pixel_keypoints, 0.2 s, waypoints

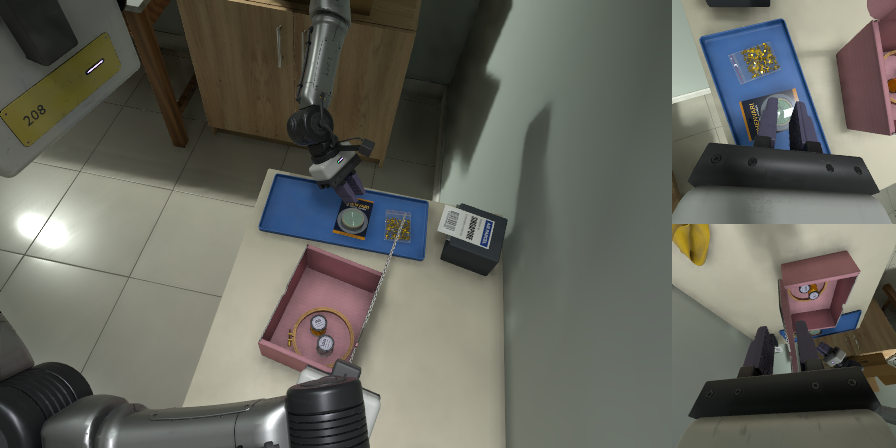R 3 225 566, 6 23 97, -93 -34 14, 30. L 37 -66 930, 51 75 41, -60 66 -45, 18. Base. Camera 856, 7 -53 -85

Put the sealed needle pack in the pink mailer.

R495778500 L488389504506474494527440513 B500500500
